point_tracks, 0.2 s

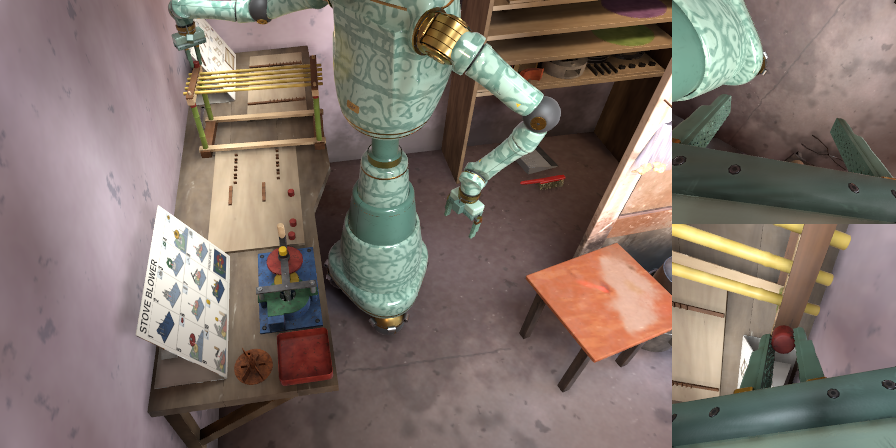R -539 -619 1877, 4 68 74, -83 43 -35, 23. L 417 -3 1651, -3 68 73, 54 63 -56, 110. Base. Camera 2020, -4 -68 -73
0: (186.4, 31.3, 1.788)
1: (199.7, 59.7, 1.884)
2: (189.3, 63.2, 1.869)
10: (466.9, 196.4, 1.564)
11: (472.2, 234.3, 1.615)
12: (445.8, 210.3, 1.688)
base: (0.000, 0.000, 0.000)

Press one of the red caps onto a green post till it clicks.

0: (187.1, 34.5, 1.797)
1: (197.7, 63.6, 1.889)
2: (192.9, 65.2, 1.882)
10: (466.4, 196.1, 1.564)
11: (471.8, 234.0, 1.615)
12: (445.4, 210.0, 1.688)
